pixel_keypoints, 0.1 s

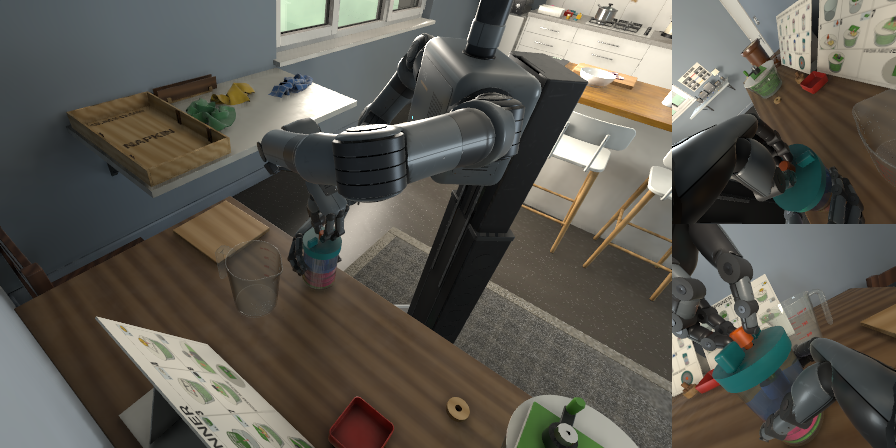R -42 96 936, 37 88 -30, -88 24 -40, 80, tips 16 -2 125, 28 93 125, 6 94 125, -17 92 121. L -30 21 862, -10 75 66, -68 -53 50, 11, tips 16 -31 123, 24 -57 125, 6 -59 124, -14 -43 56. Base. Camera 747, 10 -75 -65

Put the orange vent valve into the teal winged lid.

R466493500497548497467563503t503538500i498472498m500486499r501493500 L490452501484511498489517504t502482494i499508497m500510496r500500500 B500500500
